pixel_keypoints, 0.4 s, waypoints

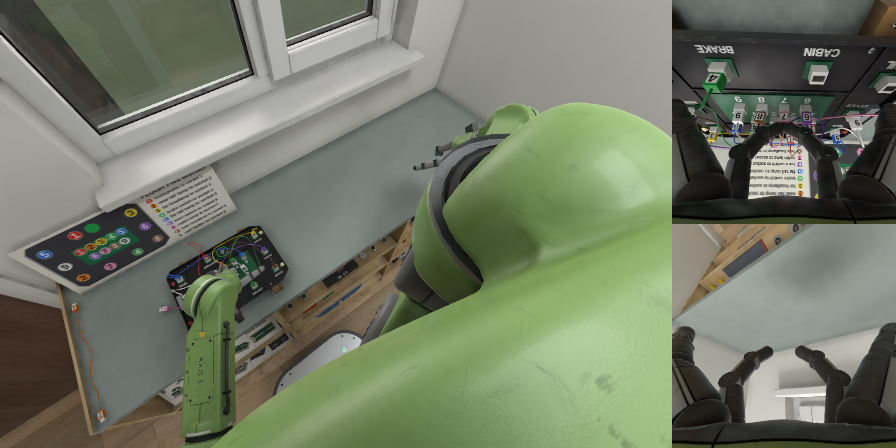R 322 -186 770, -7 -1 100, -99 12 -7, 126, tips 18 -98 131, 18 104 128, -18 21 146, -18 -22 147. L -305 164 749, -29 9 95, -81 51 -29, 126, tips 18 103 128, 18 -104 128, -18 -8 146, -18 8 146. Base. Camera 789, 0 -49 -87

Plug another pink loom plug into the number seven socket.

R636383500t500500500i500500500m500500501r500500500 L383595500363610500412565500t500500500m500505498r500495498 B500500500
